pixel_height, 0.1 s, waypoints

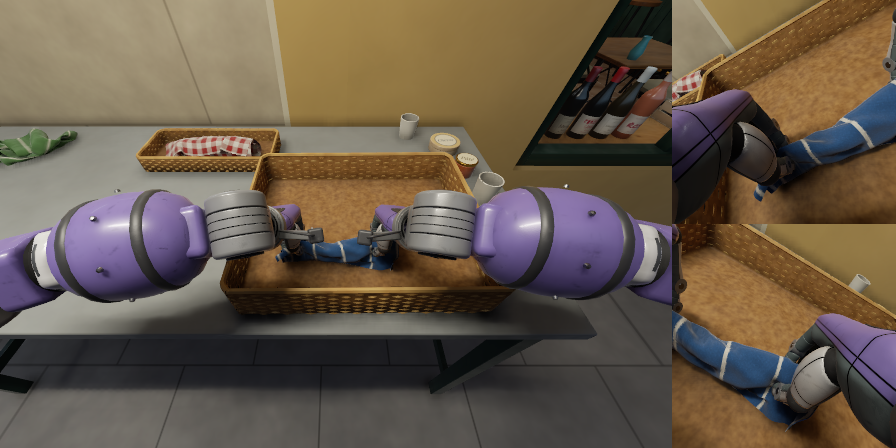R 80 413 299, -13 99 0, 0 0 100, 2, tips 16 40 122, 21 57 124, 4 57 124, -12 54 122. L -73 413 299, 13 99 1, 4 0 -100, 0, tips 15 -42 123, 21 -55 126, 4 -52 125, -13 -47 121. Base. Head 0 49. Camera 461, 0 75 66, 100 0 0

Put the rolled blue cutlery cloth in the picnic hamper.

R376254043500500500498t500505499i500496498m500500500r500500500 L298253043500500500500t503481491i499516494m500507497r500500500 B500500500 E503498
